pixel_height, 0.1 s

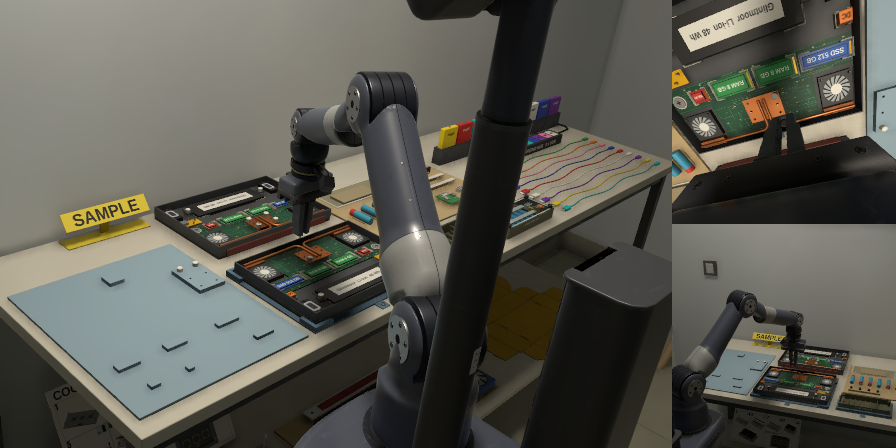R 3 715 1426, -1 100 0, -69 0 -72, 10. Base. Camera 809, 5 44 90, 99 -10 0

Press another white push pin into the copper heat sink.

R323226093500500500497 B500500500
